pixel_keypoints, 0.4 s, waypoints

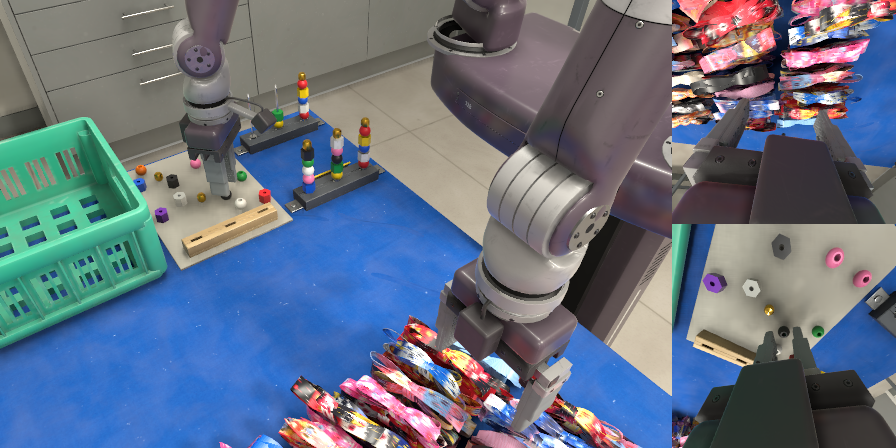R -180 -69 847, 0 73 68, 18 -67 72, 26. L 147 146 517, 0 73 68, -56 -57 61, 94. Base. Camera 566, 0 -73 -68

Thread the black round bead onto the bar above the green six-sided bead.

R377354516385461515393435514 L676604500 B500500500
